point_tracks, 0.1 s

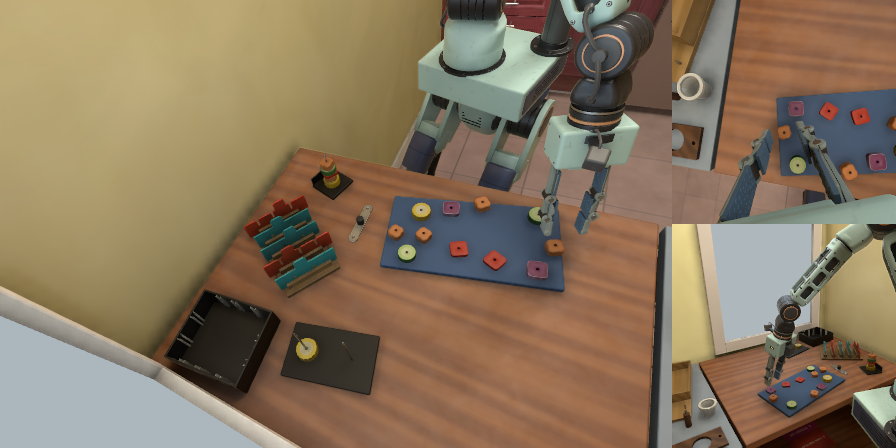R 392 -5 634, 17 77 61, -98 6 20, 42. Base. Camera 689, -19 -57 -80
0: (581.3, 158.3, 0.560)
1: (584.7, 219.1, 0.627)
2: (544.6, 221.2, 0.640)
base: (0.000, 0.000, 0.000)

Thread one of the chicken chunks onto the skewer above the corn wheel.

0: (576.5, 172.4, 0.588)
1: (580.5, 229.1, 0.655)
2: (542.2, 231.1, 0.667)
